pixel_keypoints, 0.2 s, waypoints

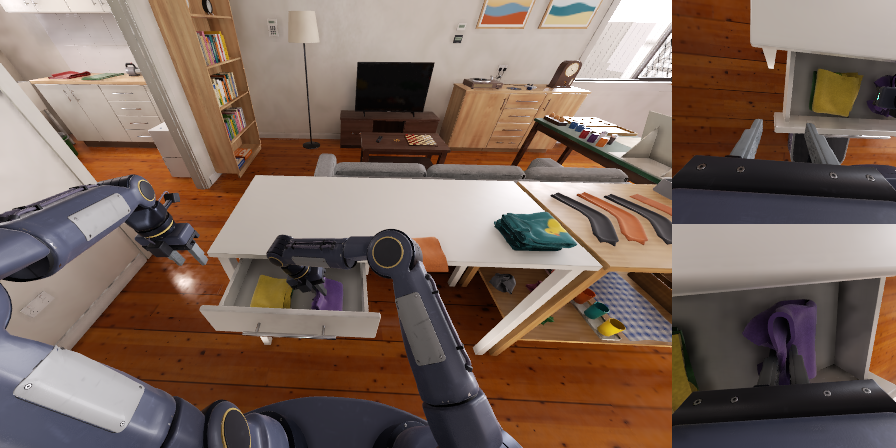R -50 227 746, 43 69 58, 90 -29 -32, 11. L -384 96 594, 9 68 73, 100 -3 -9, 56. Base. Camera 1427, 0 -75 -66

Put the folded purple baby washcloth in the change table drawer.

R467574512483604508488602512 L326508500
